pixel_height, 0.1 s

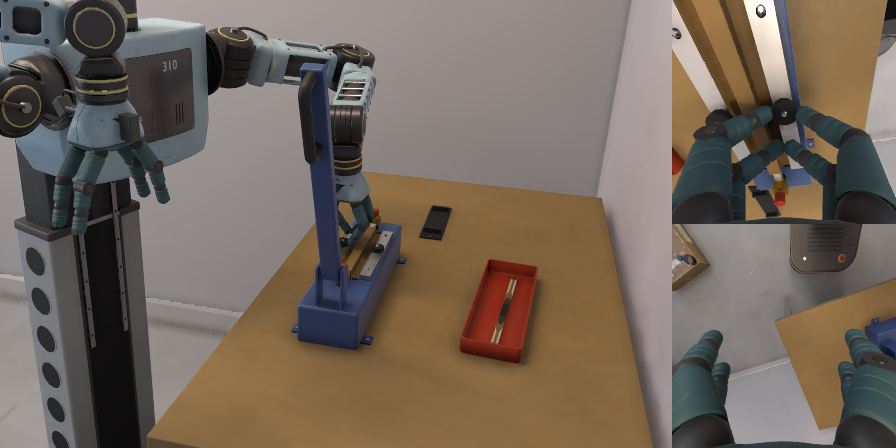R -269 336 854, 0 100 0, 57 0 82, 112, tips 19 -66 131, 19 66 131, -19 66 131, -19 -66 131. L 37 543 1263, 5 99 10, -89 0 46, 19, tips 19 18 131, 19 -17 130, -19 -6 127, -19 8 127. Base. Camera 640, 1 38 92, 100 -3 0

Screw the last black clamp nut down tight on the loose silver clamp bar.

R112204304 L350235097500569500485t500492498i500512495m500502499r500498499 B500500500
